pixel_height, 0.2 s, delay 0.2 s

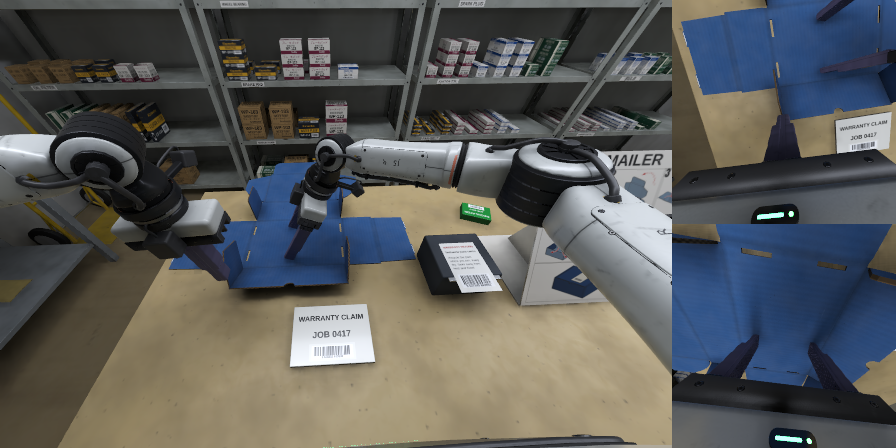R -112 434 374, -43 90 -2, 5 0 -100, 92. L -218 368 233, 7 99 8, 100 -7 5, 0. Base. Camera 452, 0 71 70, 100 0 0

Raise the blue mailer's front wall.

R292242005500498499501 L225246095501500500501 B500500500
